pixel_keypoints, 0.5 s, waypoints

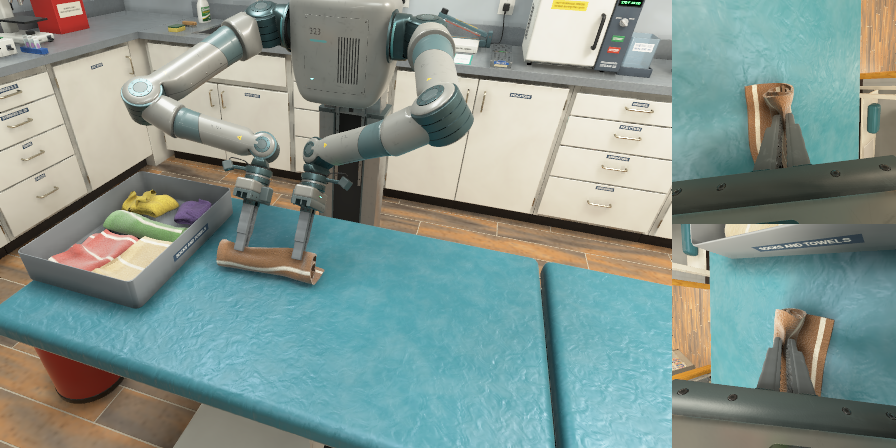R -240 56 1106, -22 97 -5, 23 10 97, 8. L -93 76 1080, -21 98 -5, -23 -10 -97, 7. Base. Camera 724, 3 -83 -56

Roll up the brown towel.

R427471564411529539413533531 L480481565466542540467546532 B500500500
